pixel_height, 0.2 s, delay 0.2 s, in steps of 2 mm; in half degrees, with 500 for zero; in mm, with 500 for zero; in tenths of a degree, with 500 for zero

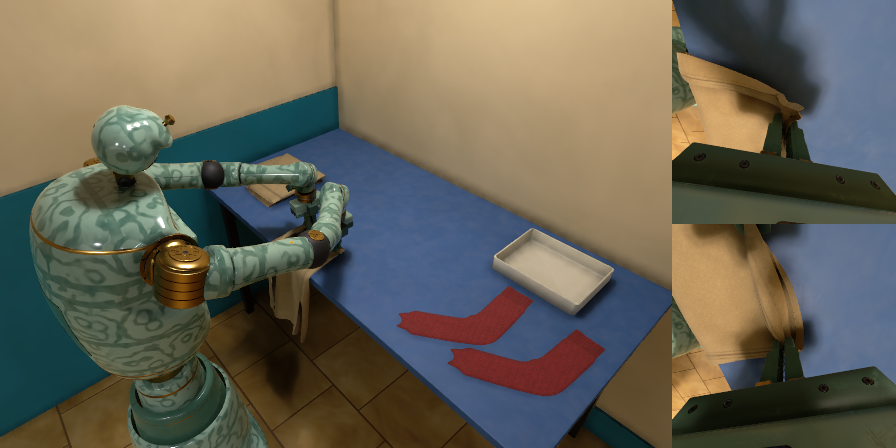R -34 937 1109, -1 100 8, 76 -4 64, 5. L -117 934 1211, 7 100 -4, 86 -4 50, 8. Base. Camera 1778, -2 61 80, 100 4 0

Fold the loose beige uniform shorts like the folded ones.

R335246421500500500495 L311226422500500500496 B520500500
